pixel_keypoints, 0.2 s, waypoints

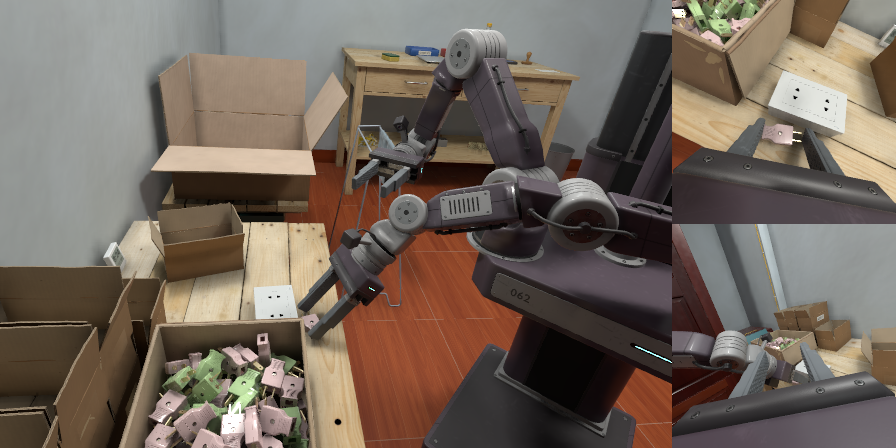R 69 -75 831, -51 44 -74, -86 -29 42, 52. L -45 173 773, -67 72 19, -33 -52 79, 61. Camera 552, 8 -87 -49

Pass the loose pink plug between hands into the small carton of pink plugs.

R558411501550449501518435501 L519565494470613489480653499
